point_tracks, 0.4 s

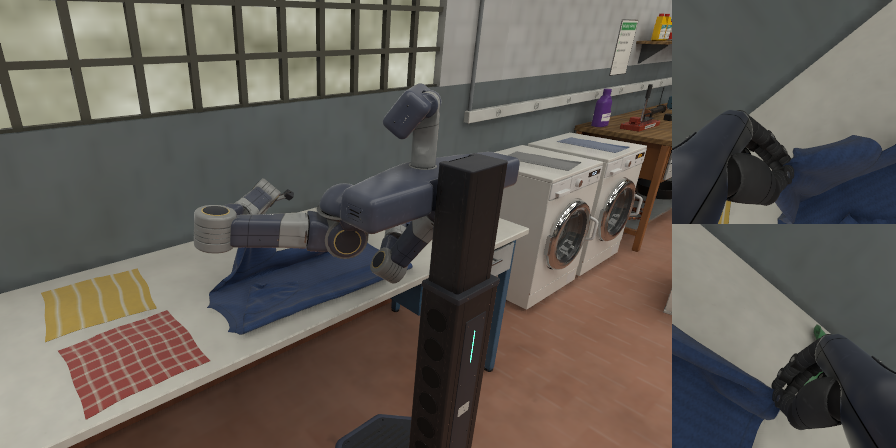R 113 11 1804, -14 82 55, -60 -51 61, 0, tips 17 48 121, 21 59 126, 4 54 125, -12 49 122, -28 51 109. L -280 40 1491, -9 87 49, 62 44 -65, 0, tips 15 -48 121, 17 -60 126, 4 -56 125, -13 -51 122, -27 -53 109. Base. Camera 1611, 0 -92 -40
0: (369.3, 199.9, 1.738)
1: (365.4, 227.1, 1.798)
2: (362.2, 224.5, 1.810)
3: (0.017, 0.048, 0.121)
4: (0.021, 0.059, 0.126)
5: (0.004, 0.054, 0.125)
6: (-0.012, 0.049, 0.122)
7: (-0.028, 0.051, 0.109)
10: (249.1, 202.6, 1.432)
11: (250.7, 236.8, 1.484)
12: (247.6, 234.0, 1.497)
13: (0.015, -0.048, 0.121)
14: (0.017, -0.060, 0.126)
15: (0.004, -0.056, 0.125)
16: (-0.013, -0.051, 0.122)
17: (-0.027, -0.053, 0.109)
base: (0.000, 0.000, 0.000)

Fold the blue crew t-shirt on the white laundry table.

0: (369.3, 200.0, 1.738)
1: (365.4, 227.2, 1.798)
2: (362.2, 224.6, 1.810)
3: (0.019, 0.071, 0.108)
4: (0.020, 0.037, 0.117)
5: (0.004, 0.046, 0.120)
10: (249.3, 202.6, 1.432)
11: (250.8, 236.7, 1.485)
12: (247.8, 233.9, 1.498)
13: (0.019, -0.073, 0.107)
14: (0.020, -0.038, 0.117)
15: (0.005, -0.048, 0.121)
